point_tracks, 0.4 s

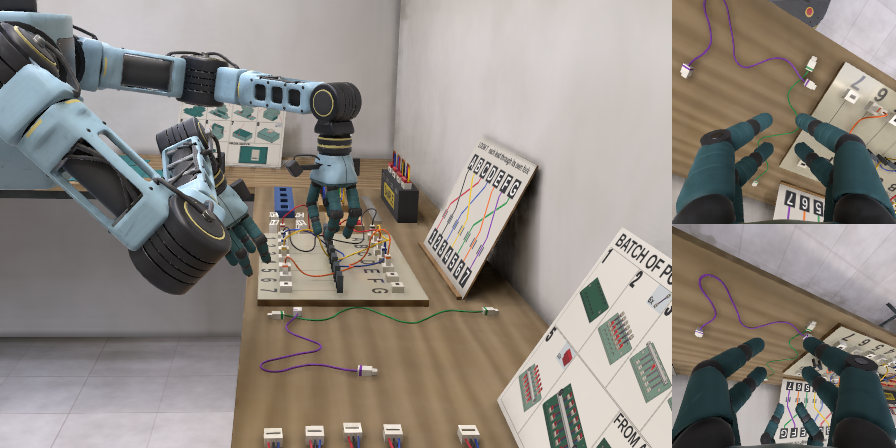R -145 55 1294, 38 79 48, -52 -25 82, 39, tips 18 -28 131, 19 28 131, -19 28 131, -19 -28 131. L -6 8 1381, -3 97 24, -51 -22 83, 23, tips 18 19 131, 19 -20 131, -19 -20 131, -19 20 131. Base. Camera 509, 3 -97 -24
0: (214.1, 197.3, 1.237)
1: (254.9, 261.3, 1.270)
2: (239.7, 251.2, 1.319)
3: (0.018, -0.028, 0.131)
4: (0.019, 0.028, 0.131)
5: (-0.019, 0.028, 0.131)
6: (-0.019, -0.028, 0.131)
10: (333.2, 159.9, 1.353)
11: (325.3, 224.9, 1.399)
12: (337.6, 230.3, 1.363)
13: (0.018, 0.019, 0.131)
14: (0.019, -0.020, 0.131)
15: (-0.019, -0.020, 0.131)
16: (-0.019, 0.020, 0.131)
base: (0.000, 0.000, 0.000)

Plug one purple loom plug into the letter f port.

0: (213.9, 197.1, 1.238)
1: (254.8, 261.1, 1.271)
2: (239.4, 251.0, 1.320)
6: (-0.019, -0.027, 0.131)
10: (332.9, 159.8, 1.354)
11: (325.1, 224.8, 1.400)
12: (337.3, 230.1, 1.364)
13: (0.018, 0.020, 0.131)
14: (0.019, -0.019, 0.131)
15: (-0.019, -0.019, 0.131)
base: (0.005, -0.047, 0.036)
